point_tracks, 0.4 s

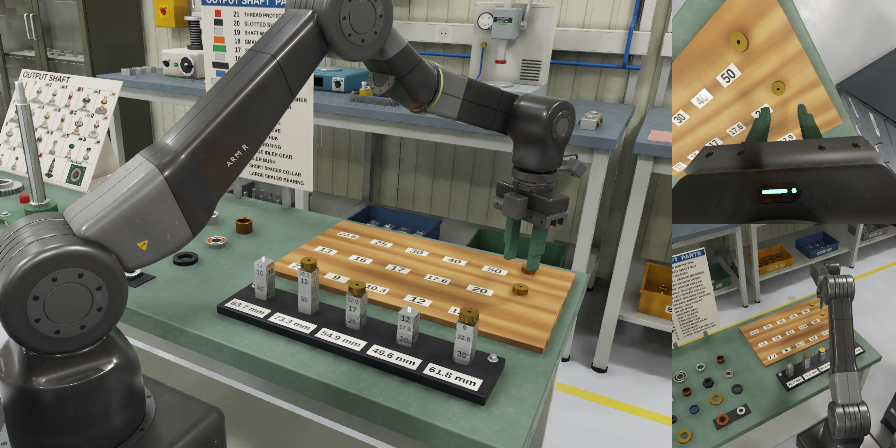R 305 55 948, -2 93 36, 50 33 -80, 39. Base. Camera 468, 2 -93 -37
0: (531.4, 186.8, 0.905)
1: (507.5, 250.0, 0.972)
2: (534.5, 263.2, 0.925)
base: (0.000, 0.000, 0.000)

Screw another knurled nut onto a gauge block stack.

0: (533.2, 199.4, 0.930)
1: (507.2, 261.2, 0.993)
2: (538.9, 272.5, 0.954)
